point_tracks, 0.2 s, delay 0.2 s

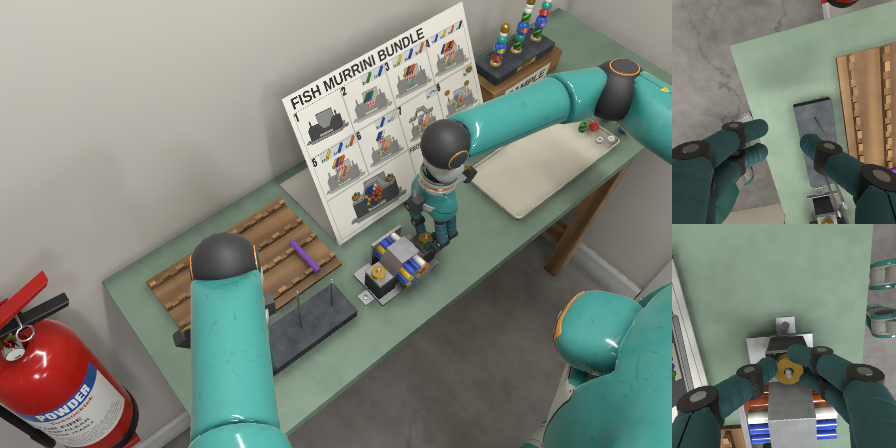R 160 17 1035, 1 56 83, 60 66 -45, 11, tips 0 -14 145, 12 11 145, -12 19 146. L -114 177 805, 1 57 82, -38 -76 53, 27, tips 0 22 145, 12 -22 147, -12 -21 147. Base. Camera 933, 0 -57 -82
0: (434.1, 191.3, 0.936)
1: (419.5, 226.6, 1.043)
2: (431.4, 238.3, 1.028)
3: (0.000, -0.014, 0.145)
4: (0.012, 0.011, 0.145)
5: (-0.012, 0.019, 0.146)
10: (240.0, 312.6, 0.706)
11: (247.4, 336.3, 0.817)
12: (257.7, 366.1, 0.793)
13: (0.000, 0.022, 0.145)
14: (0.012, -0.022, 0.147)
15: (-0.012, -0.021, 0.147)
base: (0.000, 0.000, 0.000)

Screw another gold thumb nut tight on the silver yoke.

0: (433.8, 191.8, 0.936)
1: (421.1, 229.2, 1.039)
2: (428.7, 236.6, 1.030)
3: (0.000, 0.013, 0.130)
4: (0.012, -0.005, 0.138)
5: (-0.012, -0.005, 0.136)
10: (239.5, 313.1, 0.706)
11: (247.0, 336.7, 0.818)
12: (257.4, 366.5, 0.793)
13: (0.000, 0.023, 0.145)
14: (0.012, -0.021, 0.147)
